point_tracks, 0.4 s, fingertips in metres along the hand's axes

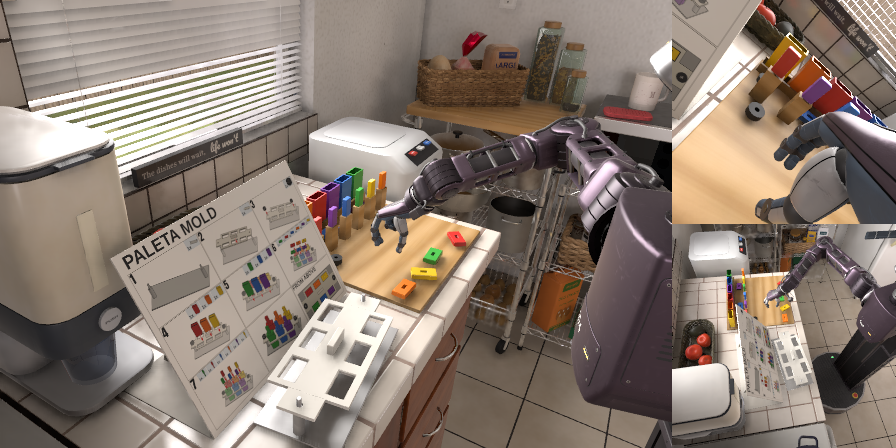R 114 43 1104, -3 88 48, -79 -31 52, 37, tips 13 14 105, 20 64 106, 5 65 106, -8 34 55, -18 33 50. Base. Camera 643, 3 -88 -48
0: (392.8, 192.4, 1.047)
1: (399.4, 247.4, 1.089)
2: (376.9, 238.5, 1.119)
3 thumb: (0.013, 0.014, 0.105)
4 index: (0.020, 0.064, 0.106)
5 middle: (0.005, 0.065, 0.106)
6 ring: (-0.008, 0.034, 0.055)
7 little: (-0.018, 0.033, 0.050)
base: (0.000, 0.000, 0.000)

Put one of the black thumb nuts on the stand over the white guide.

0: (369.1, 194.7, 1.060)
1: (373.8, 250.3, 1.096)
2: (357.6, 238.7, 1.137)
